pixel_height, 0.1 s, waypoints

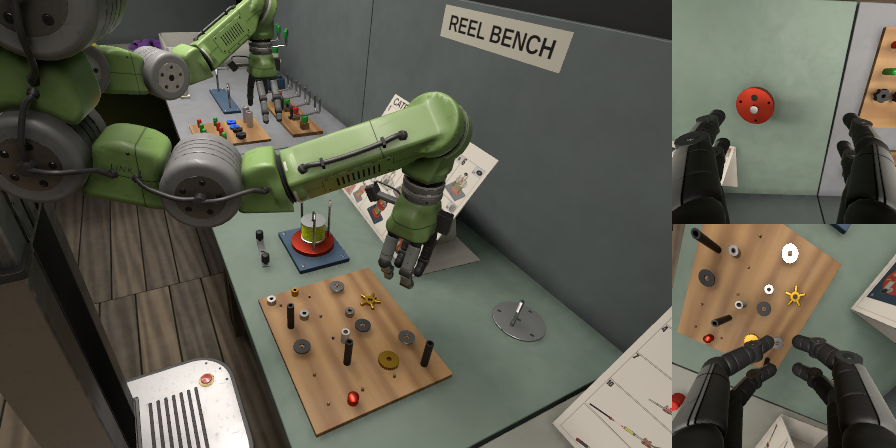R 139 441 501, -1 100 1, 57 0 83, 19, tips 19 -18 146, 18 17 146, -18 17 146, -18 -17 147. L -181 388 1101, 1 100 0, -44 0 90, 126, tips 18 74 147, 18 -74 147, -18 -74 147, -18 74 147. Base. Camera 588, 3 57 82, 100 -6 0

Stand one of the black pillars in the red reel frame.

R415283142500503499499t500500500i500500500m500500500r500500500 L263108199500501500500 B500500500
